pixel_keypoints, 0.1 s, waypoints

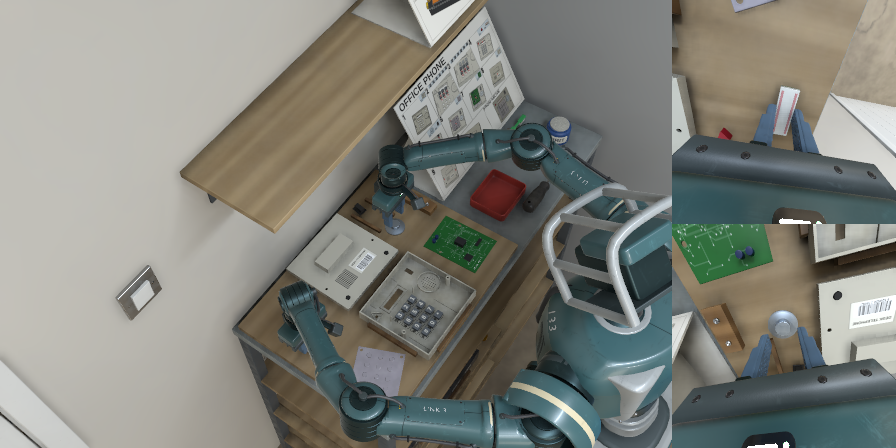R 141 -21 1908, 8 56 82, -59 69 -42, 38. L -65 270 1770, 8 56 82, -62 67 -40, 23. Base. Camera 1639, -8 -56 -82

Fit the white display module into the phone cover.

R556442500563474500550498500 L466631491466677493476659491 B500500500
